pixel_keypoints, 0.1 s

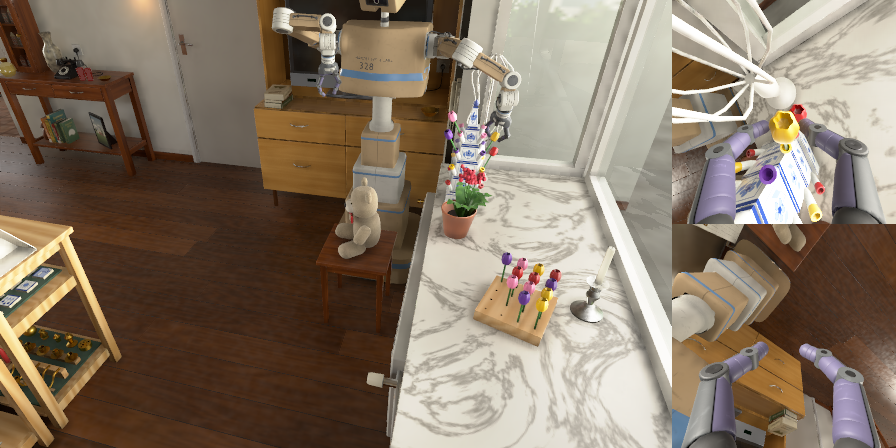R -33 -611 2092, 1 73 69, -92 27 -27, 36, tips 0 -27 146, 0 26 147. L 712 -391 2021, 7 50 87, 76 54 -37, 32, tips 0 25 146, 0 -24 146. Base. Camera 1110, -2 -83 -56

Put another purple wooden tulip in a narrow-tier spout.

R491266500497301499487304501t500499500i500500500 L663341500663374499650364501t500505500i500495500 B500500500
